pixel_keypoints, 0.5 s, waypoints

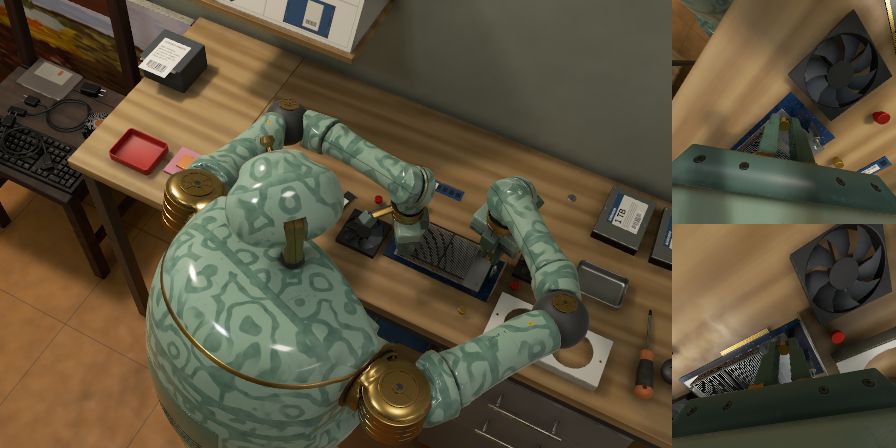R 326 66 1627, -2 55 83, 73 58 -36, 15. L 138 45 1635, -2 56 83, -7 -82 56, 15. Base. Camera 1419, 2 -56 -83

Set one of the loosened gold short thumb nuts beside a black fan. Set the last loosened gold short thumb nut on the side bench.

R665498500647548494659542506 L569481500557527496570532505 B500500500
